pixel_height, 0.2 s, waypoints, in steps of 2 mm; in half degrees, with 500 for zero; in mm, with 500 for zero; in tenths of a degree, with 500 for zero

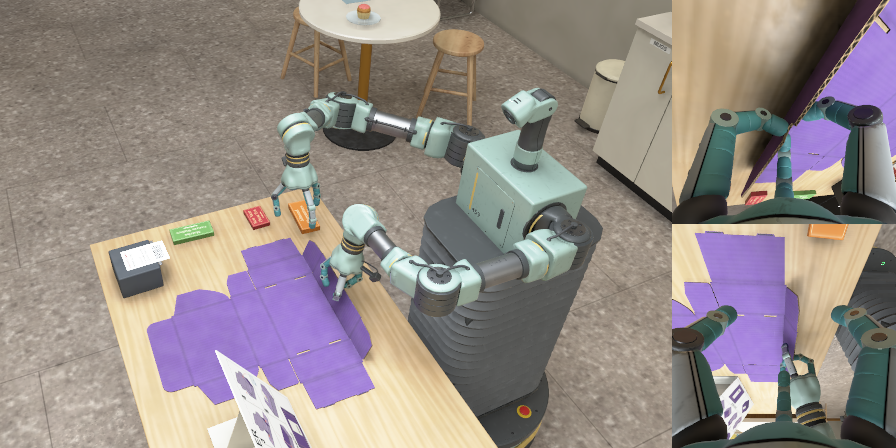R -45 1156 1335, 7 98 -16, 99 -9 -6, 115, tips 0 -65 147, 57 33 147, -57 33 146. L 57 1286 1175, -20 98 -8, -16 -11 -98, 29, tips 0 27 134, 4 -2 124, -32 -18 147. Base. Camera 2127, 3 67 74, 100 -4 0

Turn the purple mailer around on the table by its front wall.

R301211485500500500501t500500501i500500500m500500500 L337289420500499499501t500493495i490506487m498497502 B500500500
